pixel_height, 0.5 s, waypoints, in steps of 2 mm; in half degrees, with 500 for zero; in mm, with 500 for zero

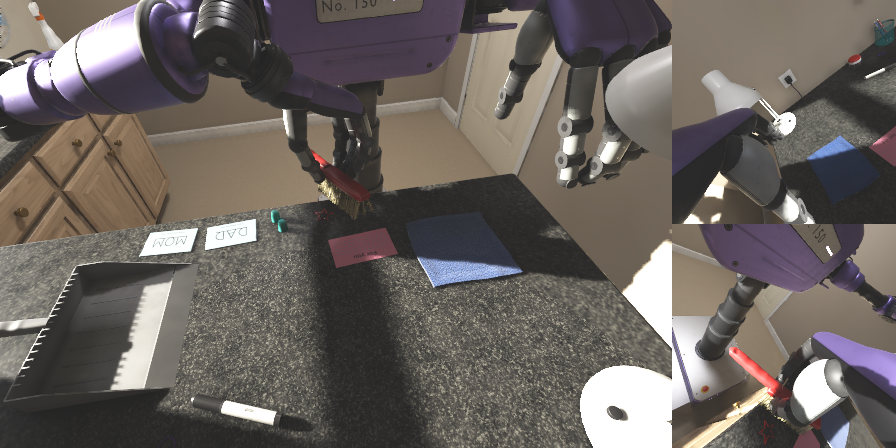R -44 433 615, 8 99 -10, 80 0 60, 30, tips 26 52 218, 36 108 219, 7 107 219, -22 106 213, -48 106 191. L 300 291 471, 0 100 0, -14 0 99, 168, tips 26 19 216, 37 -182 218, 7 -183 219, -22 -184 213, -49 -181 180. Camera 1423, -5 70 71, 100 7 0

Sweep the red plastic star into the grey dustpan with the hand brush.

R333172492497460498485t497532489i499481494m500491497r501494499l500501500 L535134566500500500500
